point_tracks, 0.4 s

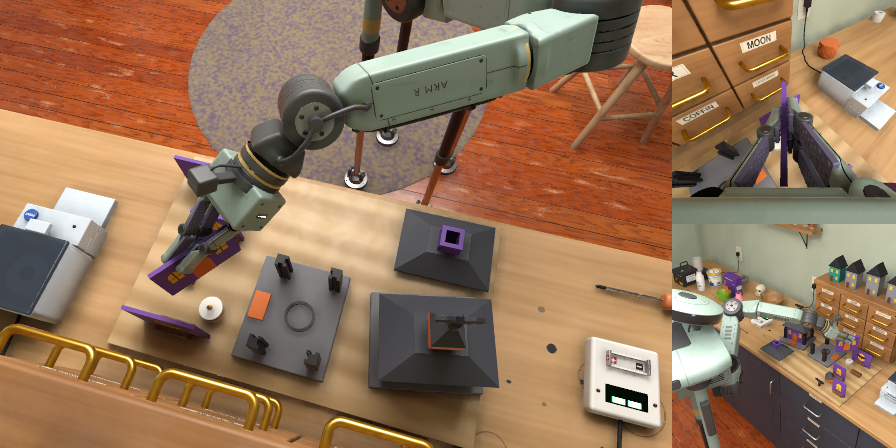R -192 43 558, -66 69 30, -60 -73 33, 5. Base. Camera 713, -1 -41 -91
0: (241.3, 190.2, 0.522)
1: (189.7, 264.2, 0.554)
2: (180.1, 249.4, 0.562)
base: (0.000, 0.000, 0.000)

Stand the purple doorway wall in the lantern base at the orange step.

0: (253.9, 185.1, 0.519)
1: (218.0, 272.9, 0.543)
2: (206.0, 264.1, 0.548)
